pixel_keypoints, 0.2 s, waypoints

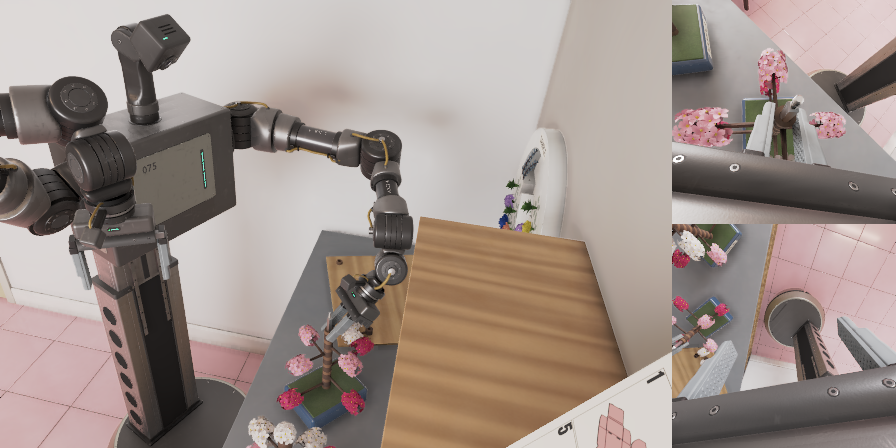R -342 84 846, -5 84 54, -96 11 -26, 110. L -14 247 1184, -65 74 17, -38 -51 77, 21. Base. Camera 1086, 5 -84 -54

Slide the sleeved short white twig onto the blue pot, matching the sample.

R278482500 L527603500489648504497671497 B500500500
